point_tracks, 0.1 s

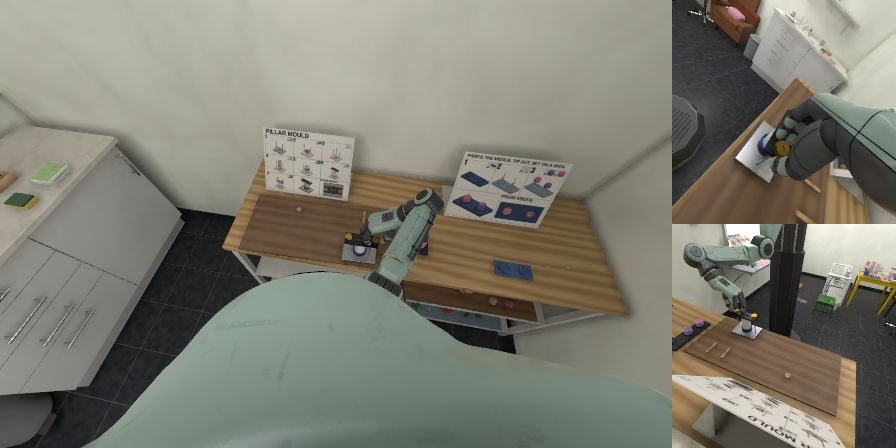R 153 61 936, -4 51 86, -100 -7 -1, 33, tips 19 30 149, 31 82 150, 8 82 150, -13 48 80. Camera 979, 0 -52 -86
0: (381.3, 222.9, 0.833)
1: (381.6, 239.3, 0.937)
2: (368.0, 238.4, 0.936)
3: (0.019, 0.030, 0.149)
4: (0.031, 0.082, 0.150)
5: (0.008, 0.082, 0.150)
6: (-0.013, 0.048, 0.080)

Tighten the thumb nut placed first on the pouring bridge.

0: (381.3, 222.7, 0.833)
1: (381.7, 239.2, 0.936)
2: (368.1, 238.6, 0.935)
3: (0.019, 0.030, 0.148)
4: (0.031, 0.082, 0.149)
6: (-0.013, 0.048, 0.079)
